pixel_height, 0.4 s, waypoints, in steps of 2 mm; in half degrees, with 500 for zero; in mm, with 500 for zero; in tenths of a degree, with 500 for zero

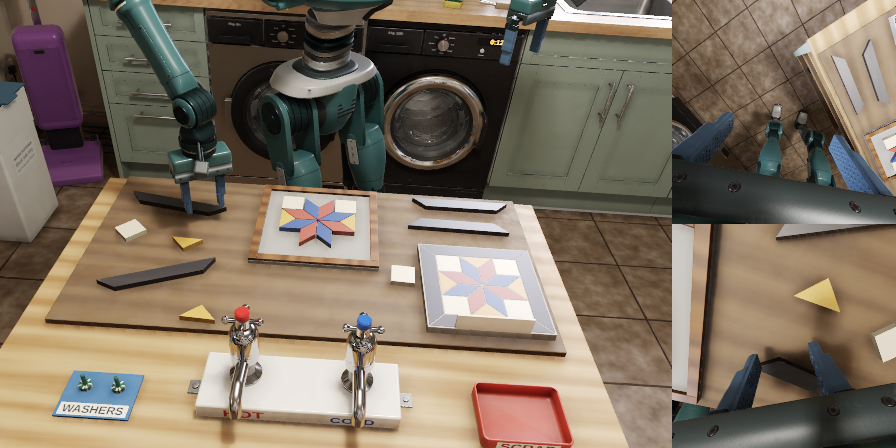R -227 681 927, 0 100 0, -89 0 -46, 55. L 423 436 1192, 0 100 0, -72 0 -69, 110. Base. Camera 1546, 3 61 79, 100 -5 0

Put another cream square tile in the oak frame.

R123208432500468501500 L520051555 B500500500
